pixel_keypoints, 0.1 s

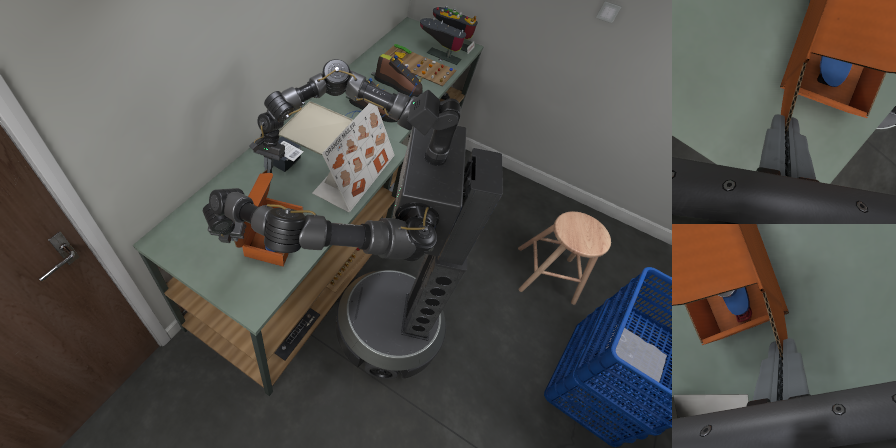R -266 -208 1700, -13 80 58, -92 -32 23, 2. L -353 47 1503, 2 34 94, 99 12 -7, 2. Base. Camera 1443, 6 -60 -80

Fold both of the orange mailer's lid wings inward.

R437380499435422500433421499 L394501500403519501399519500 B500500500
